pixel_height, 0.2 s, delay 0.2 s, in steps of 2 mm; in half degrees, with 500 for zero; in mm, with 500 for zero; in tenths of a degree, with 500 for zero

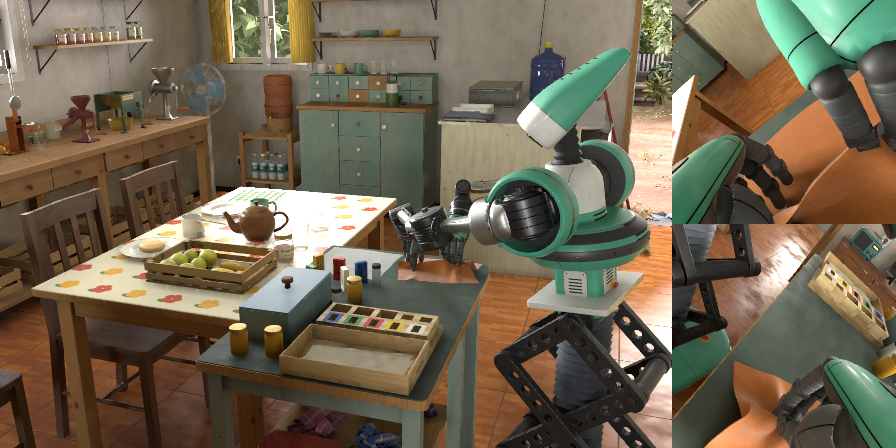R 364 747 2038, 0 100 1, -35 0 -94, 0, tips 14 54 119, 19 60 126, 4 60 123, -13 56 121, -28 58 109. L 237 778 2091, 1 100 1, -36 1 -93, 27, tips 15 -22 124, 21 -73 125, 4 -56 126, -12 -47 122, -28 -90 109. Base. Camera 1594, -1 29 96, 100 2 0

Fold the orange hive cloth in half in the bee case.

R458259423t505518489i500478491m501496498r500500500l500501500 L415264406499500500473t504463486i499521495m501512495r500490500l501502501 B500500500
